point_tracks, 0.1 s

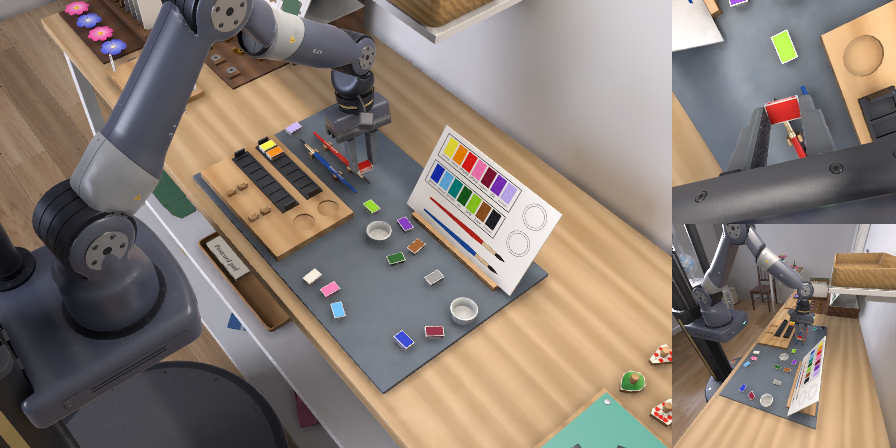R 51 -119 1372, 12 76 64, -87 38 -30, 29. Base. Camera 1056, -1 -65 -76
0: (355.3, 104.6, 1.295)
1: (373.1, 155.3, 1.379)
2: (350.6, 164.6, 1.364)
base: (0.000, 0.000, 0.000)

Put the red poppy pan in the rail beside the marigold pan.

0: (324.1, 95.8, 1.306)
1: (342.2, 146.9, 1.389)
2: (322.8, 155.5, 1.375)
